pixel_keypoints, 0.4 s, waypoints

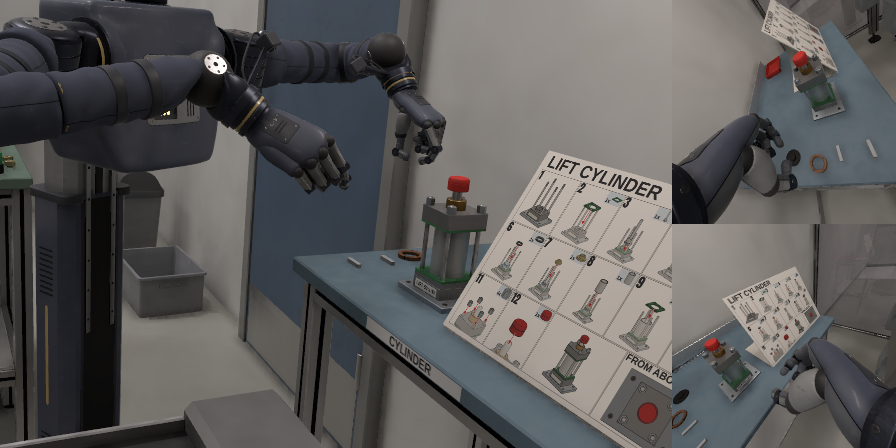R -5 -63 1076, 41 58 70, 73 24 -64, 11, tips 15 28 124, 15 65 125, 6 43 74, -10 40 66, -21 39 60. L 144 -111 1417, -9 96 25, -73 -23 64, 11, tips 18 -29 107, 17 -67 108, 6 -43 74, -10 -40 66, -21 -39 60. Base. Camera 427, 9 -96 -26

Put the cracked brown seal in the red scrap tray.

R458347499487430501506437498t500500500i500500500m500500500l499500500 L575411524563500523574505526t500499499i501505499m500500500r500500500l500500500 B500500500
